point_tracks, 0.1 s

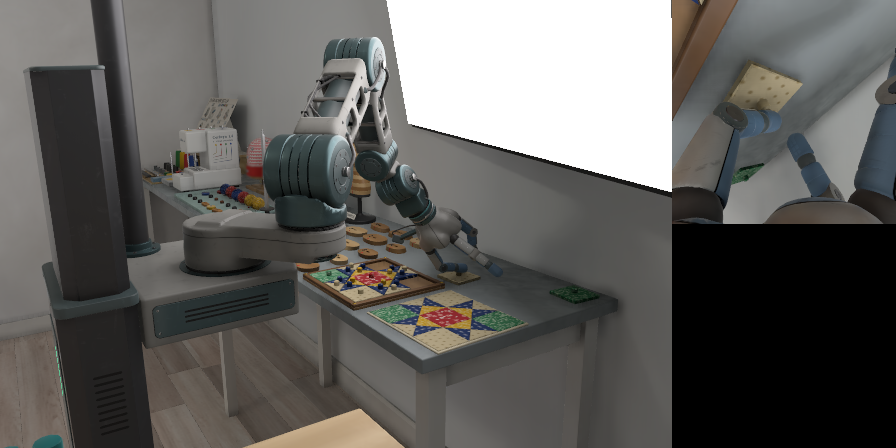R 297 83 1367, 65 63 43, 65 -75 10, 16, tips 0 -17 157, 124 0 138, 0 18 158, -124 0 138. Base. Camera 465, -3 -97 -24
0: (435.2, 226.4, 1.315)
1: (460.5, 265.3, 1.365)
2: (470.6, 253.2, 1.369)
3: (0.000, -0.017, 0.157)
4: (0.124, 0.000, 0.138)
5: (0.000, 0.018, 0.158)
6: (-0.124, 0.000, 0.138)
base: (0.000, 0.000, 0.000)

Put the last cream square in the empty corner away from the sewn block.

0: (426.9, 225.2, 1.321)
1: (451.9, 264.7, 1.370)
2: (463.0, 251.5, 1.375)
3: (0.000, -0.020, 0.158)
4: (0.123, 0.000, 0.139)
